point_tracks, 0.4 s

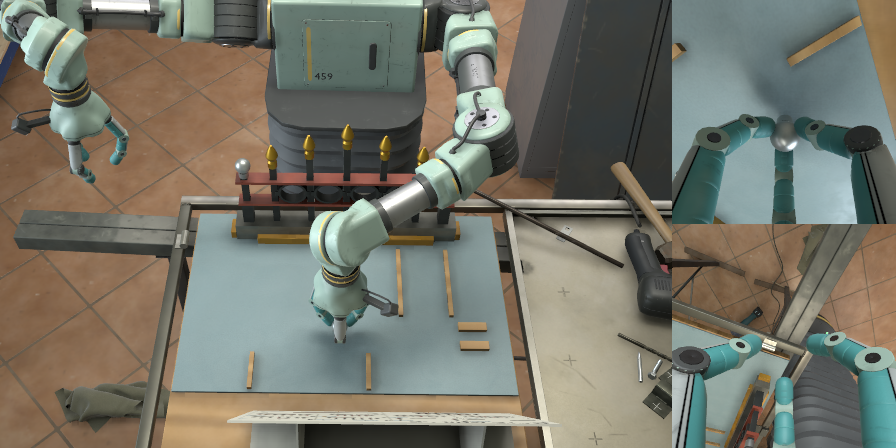R -412 -105 1307, 0 64 77, 14 -76 63, 46, tips 0 -31 147, 27 16 147, -27 16 147. L 7 172 1305, -1 64 77, -1 77 -64, 20, tips 0 19 146, 15 -8 146, -16 -9 146. Base. Camera 1186, 0 -64 -77
0: (76.4, 108.6, 1.215)
1: (88.1, 175.4, 1.286)
2: (101.2, 147.9, 1.328)
3: (0.000, -0.031, 0.147)
4: (0.027, 0.016, 0.147)
5: (-0.027, 0.016, 0.147)
10: (339.6, 282.9, 1.213)
11: (338.8, 333.5, 1.292)
12: (338.9, 313.3, 1.318)
13: (0.000, 0.019, 0.146)
14: (0.015, -0.008, 0.146)
15: (-0.016, -0.009, 0.146)
base: (0.000, 0.000, 0.000)

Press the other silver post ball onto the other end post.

0: (76.4, 108.3, 1.215)
1: (88.1, 175.1, 1.286)
2: (101.2, 147.7, 1.328)
10: (361.6, 239.5, 1.177)
11: (358.8, 290.5, 1.261)
12: (359.7, 277.9, 1.277)
13: (0.000, 0.001, 0.136)
14: (-0.007, 0.005, 0.131)
15: (0.009, 0.005, 0.130)
